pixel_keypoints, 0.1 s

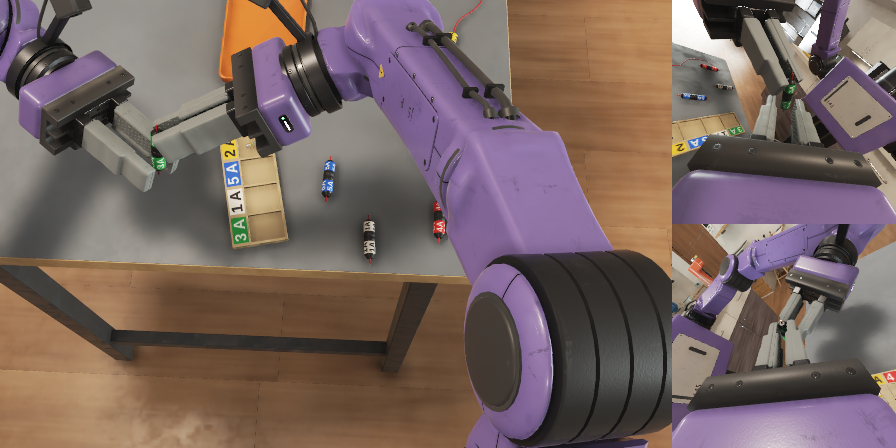R -146 -77 653, -92 36 17, -14 -70 70, 11. L -169 -55 677, 77 63 -12, -54 54 -65, 24. Camera 769, 0 -36 -93

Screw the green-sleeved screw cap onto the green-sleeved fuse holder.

R457291500336380506337360494 L225293500299429498336391503
